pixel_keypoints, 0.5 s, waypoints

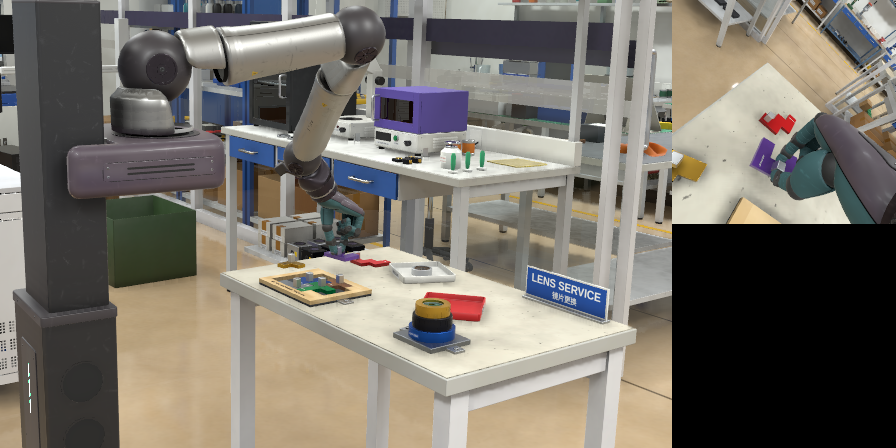R 6 49 2039, -1 98 22, 75 -13 65, 1, tips 15 34 125, 16 57 126, 7 43 67, -10 41 59, -21 40 53. Base. Camera 544, 2 -98 -22

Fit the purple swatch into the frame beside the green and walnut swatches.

R501441460500528460501525460t501509498i501490497m500501498r500501498l500500500 B500500500
